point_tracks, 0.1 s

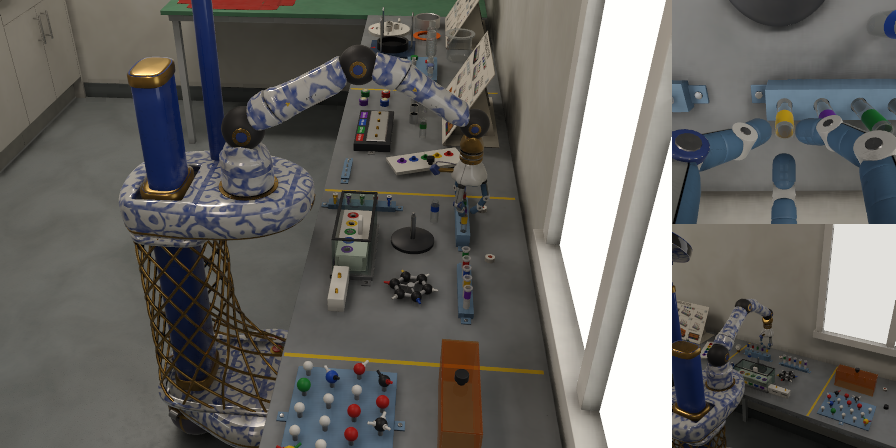R 349 -41 1977, 1 83 55, 60 -44 66, 22, tips 0 -19 146, 16 9 146, -16 10 145. Base. Camera 1173, -1 -83 -55
0: (468.9, 168.7, 1.911)
1: (460.9, 211.1, 1.963)
2: (468.5, 204.4, 1.991)
3: (0.000, -0.019, 0.146)
4: (0.016, 0.009, 0.146)
5: (-0.016, 0.010, 0.145)
base: (0.000, 0.000, 0.000)

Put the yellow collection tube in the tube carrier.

0: (468.0, 174.2, 1.920)
1: (460.7, 215.7, 1.975)
2: (467.0, 210.1, 1.998)
3: (0.000, -0.016, 0.144)
4: (0.012, 0.006, 0.143)
5: (-0.012, 0.007, 0.143)
